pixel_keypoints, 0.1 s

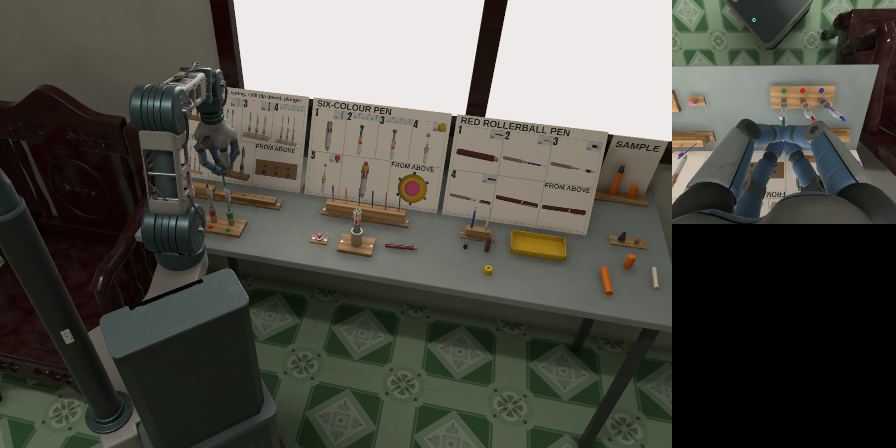R -313 -151 1590, 1 73 68, -52 -58 63, 0, tips 0 -10 156, 8 0 157, 0 9 158, -10 0 157. Base. Camera 1181, -1 -74 -68

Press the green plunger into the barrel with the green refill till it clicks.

R379361501387419500384413500t500513493i479500486m499477486r522500486 B500500500
